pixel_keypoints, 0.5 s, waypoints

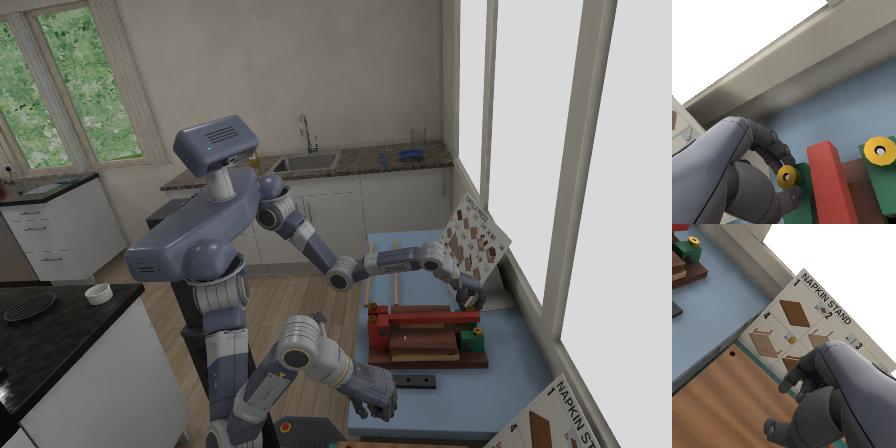R 77 360 723, 13 89 43, 99 -13 -2, 18, tips 15 24 125, 16 69 125, 7 44 74, -10 40 66, -22 39 59. L 414 262 1163, 12 89 43, -98 18 -10, 19, tips 17 -32 124, 24 -66 125, 6 -66 125, -10 -40 61, -21 -40 55. Base. Camera 887, -13 -89 -43

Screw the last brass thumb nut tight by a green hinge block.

R533710499531778499547775499t500499500i500500500m500500500r500500500l500500500 L633575500628620511636626489t500501500i500499500m500499500r500500500l500500499 B500500500
